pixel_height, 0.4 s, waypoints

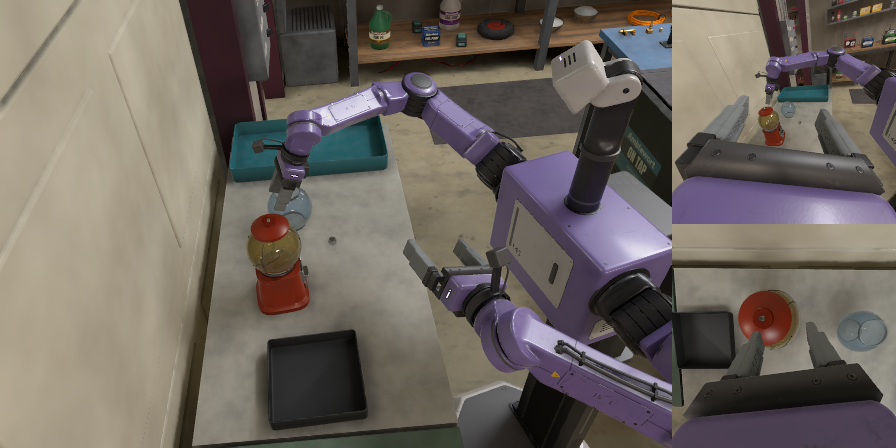R -202 893 1054, -41 91 -7, -26 -4 97, 60. L 127 663 629, -39 7 92, 86 38 34, 94. Base. Camera 1222, -4 69 73, 100 6 0

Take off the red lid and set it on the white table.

R264208325494522511500 L436249559 B500500500
